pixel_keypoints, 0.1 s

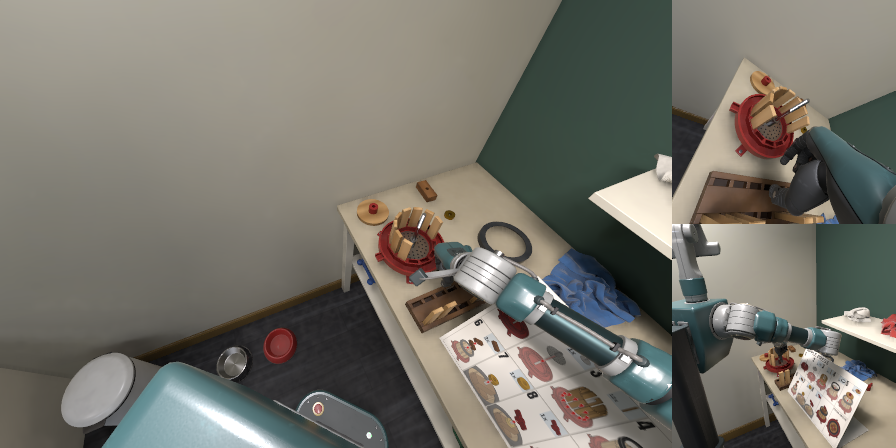R 264 125 647, 18 61 77, -1 -78 63, 18, tips 15 24 124, 15 70 126, 6 44 74, -10 41 66, -22 39 59. Base. Camera 763, 0 -60 -80

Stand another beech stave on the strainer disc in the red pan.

R623553484612597494607580486t500500500i500500500m500500500r500500500l500500500 B500500500
